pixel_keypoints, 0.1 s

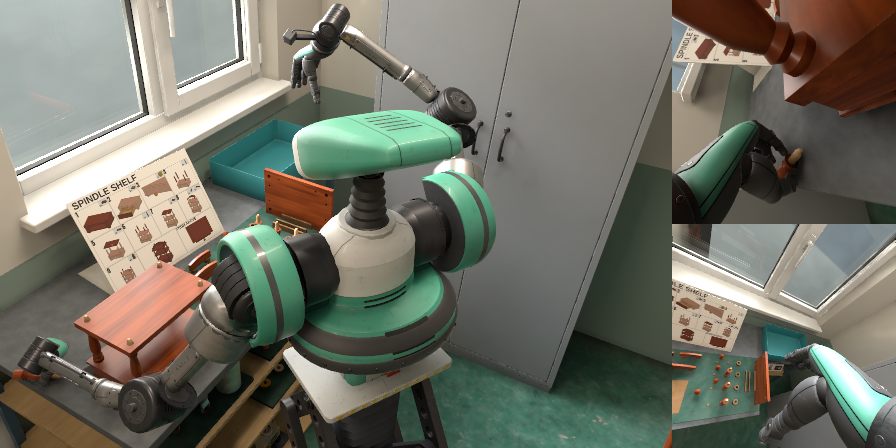R -76 -334 1433, -3 82 56, -50 -50 70, 96, tips 15 -12 123, 21 106 124, 4 106 125, -13 107 122, -28 104 102. L -690 360 1365, -46 73 51, -2 56 -83, 18, tips 15 -23 124, 16 -70 125, 6 -43 75, -9 -40 66, -21 -39 60. Base. Camera 1112, 3 -82 -57

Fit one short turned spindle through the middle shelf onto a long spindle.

R469230500 L224676500211729502216715498t500500500i499501500m500500500r500500500l500500501 B500500500
